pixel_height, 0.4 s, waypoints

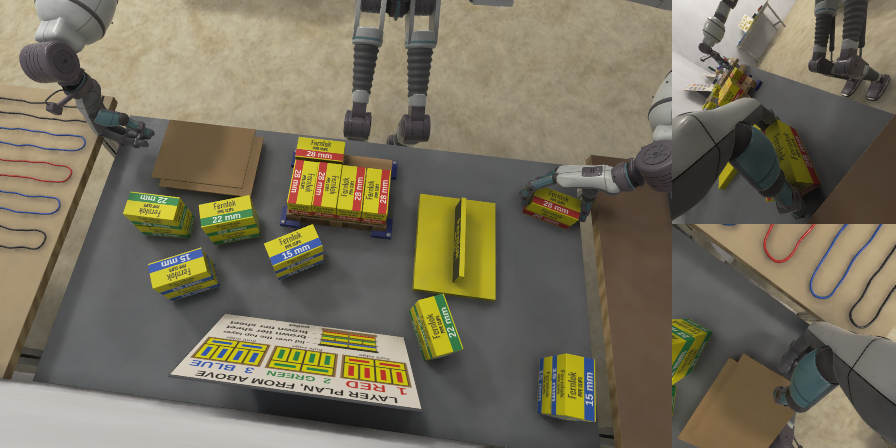R -481 946 626, 82 57 -9, -57 82 7, 26, tips 21 35 153, 30 81 154, 6 81 154. L 559 997 461, -11 97 -23, 92 0 -40, 119, tips 20 15 151, 30 -135 151, 6 -124 155. Camera 1037, 1 93 38, 100 -1 0

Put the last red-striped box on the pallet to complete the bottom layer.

R143135090499499501499t500500500i500500500m500500500 L549195069500500500490t502466506i499523506m500510501
